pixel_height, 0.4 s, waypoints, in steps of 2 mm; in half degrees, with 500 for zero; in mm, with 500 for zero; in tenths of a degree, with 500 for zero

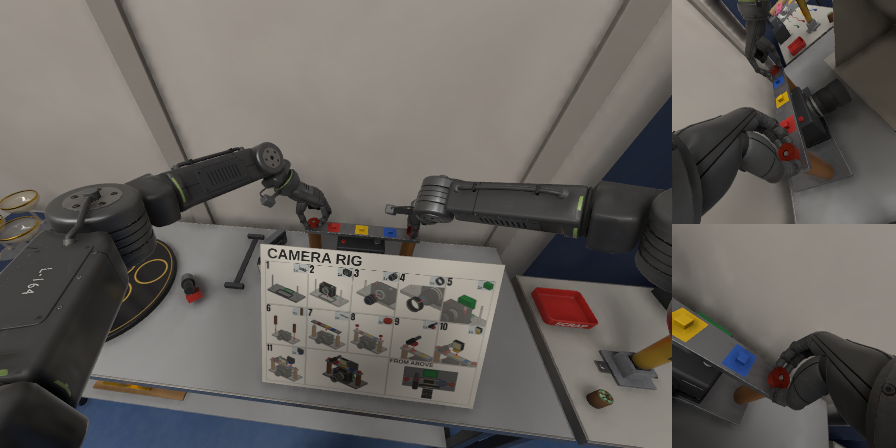R 190 480 472, 0 100 0, 24 0 97, 25, tips 10 20 104, 20 58 105, 5 58 105, -8 33 50, -18 33 45. L -58 480 501, 0 100 0, -99 0 -13, 23, tips 16 -22 104, 20 -57 105, 5 -59 105, -8 -34 50, -18 -33 45. Base. Camera 1430, 0 70 72, 100 0 0

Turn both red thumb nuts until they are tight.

R412229475498425499505t501498500i500503500m500503500r500500500l500500500 L313220475500424500507t499503500i500496500m500499500r500500500l500500500 B500500500
